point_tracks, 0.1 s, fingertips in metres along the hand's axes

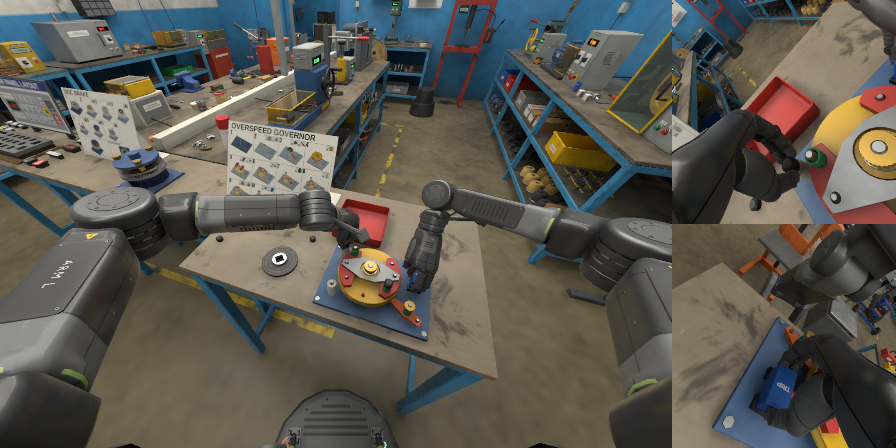R 223 141 603, -4 68 74, -32 69 -65, 50, tips 15 15 124, 24 79 125, 6 79 125, -10 43 56, -22 42 51. L 30 50 642, 0 68 73, -56 61 -56, 13, tips 16 -30 125, 24 -58 126, 7 -59 125, -10 -43 56, -22 -42 51. Base. Head 0 45. Camera 576, 0 -70 -71
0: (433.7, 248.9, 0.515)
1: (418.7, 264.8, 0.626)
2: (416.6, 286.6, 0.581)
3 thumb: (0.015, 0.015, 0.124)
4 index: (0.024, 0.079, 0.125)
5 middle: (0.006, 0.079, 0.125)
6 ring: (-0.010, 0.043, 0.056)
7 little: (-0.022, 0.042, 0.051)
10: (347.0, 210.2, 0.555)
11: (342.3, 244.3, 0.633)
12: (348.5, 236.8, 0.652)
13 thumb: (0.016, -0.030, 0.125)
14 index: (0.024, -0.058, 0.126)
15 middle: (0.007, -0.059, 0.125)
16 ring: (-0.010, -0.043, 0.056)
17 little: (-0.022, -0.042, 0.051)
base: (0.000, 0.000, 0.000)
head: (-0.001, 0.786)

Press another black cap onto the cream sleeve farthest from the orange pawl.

0: (429.6, 248.1, 0.522)
1: (417.4, 267.9, 0.625)
2: (415.9, 284.7, 0.588)
3 thumb: (0.018, 0.055, 0.112)
4 index: (0.022, 0.058, 0.121)
5 middle: (0.006, 0.059, 0.119)
6 ring: (-0.010, 0.044, 0.056)
7 little: (-0.021, 0.042, 0.051)
10: (346.8, 212.1, 0.559)
11: (343.4, 244.1, 0.641)
12: (347.1, 239.6, 0.652)
13 thumb: (0.019, -0.044, 0.120)
14 index: (0.022, -0.047, 0.121)
15 middle: (0.006, -0.055, 0.124)
17 little: (-0.021, -0.041, 0.051)
